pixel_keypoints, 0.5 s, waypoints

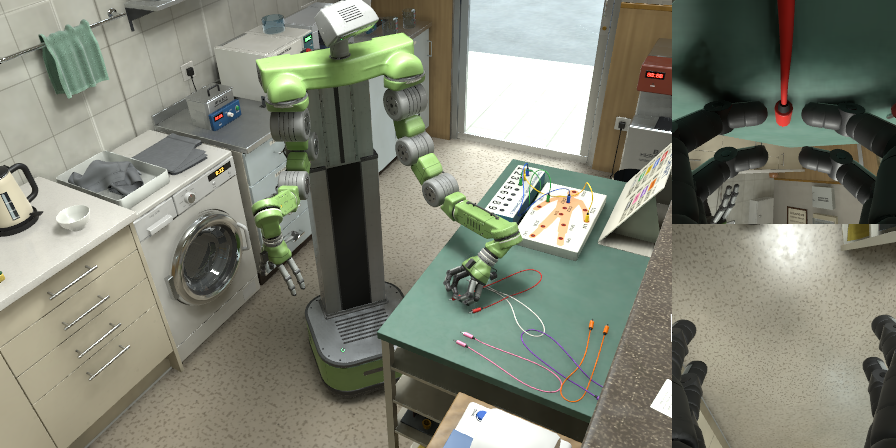R -168 170 1873, 12 80 59, 70 36 -62, 126, tips 18 -74 147, 18 74 147, -18 74 147, -18 -74 147. L 366 228 1876, -60 77 22, 36 51 -78, 22, tips 19 19 130, 18 -19 130, -18 -19 131, -18 19 130. Base. Camera 2111, -9 -81 -57

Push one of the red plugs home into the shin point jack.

R439536500t500500500i500500500m500500500r500500500 L640565502618612503612603499t500495501i500504501m500505500r500495500 B500500500
